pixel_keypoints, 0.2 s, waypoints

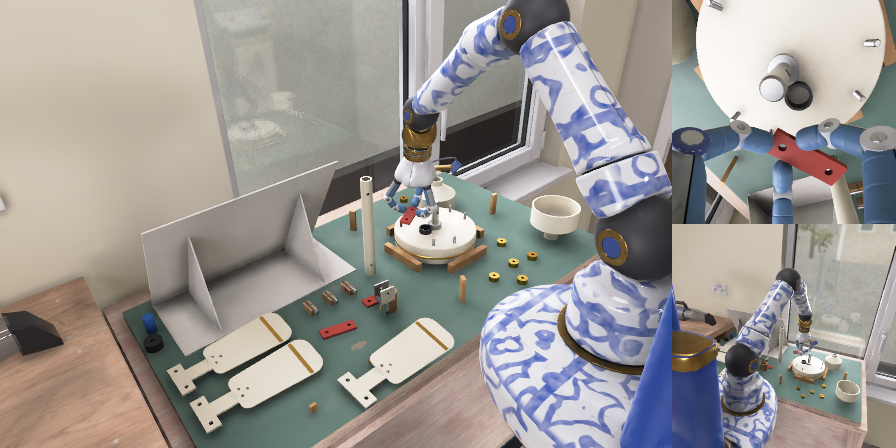R 178 -29 1187, 2 80 61, -41 56 -72, 24, tips 0 -19 131, 18 9 132, -19 9 131. Base. Camera 733, -8 -85 -52

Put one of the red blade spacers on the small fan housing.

R571407532572467526569477536t500501500i492499496m507500496 B500500500
